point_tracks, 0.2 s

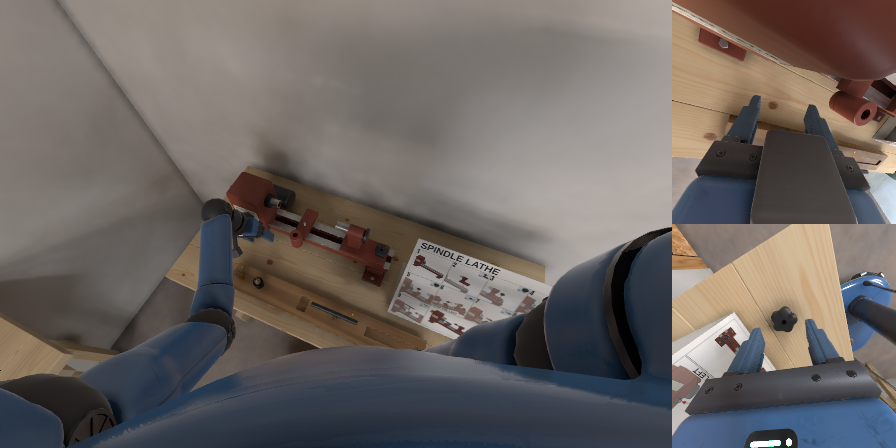R 486 444 761, 0 50 87, -60 69 -40, 58. L -252 45 943, 28 34 90, 95 -1 -30, 64. Base. Camera 1718, 0 -50 -86
0: (542.9, 387.3, 0.658)
1: (519.3, 374.0, 0.777)
2: (509.3, 400.7, 0.746)
10: (238.9, 224.5, 0.835)
11: (271.1, 236.5, 0.930)
12: (249.2, 236.5, 0.955)
base: (0.000, 0.000, 0.000)

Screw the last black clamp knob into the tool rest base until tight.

0: (538.0, 386.8, 0.670)
1: (516.1, 373.8, 0.790)
2: (505.8, 399.9, 0.759)
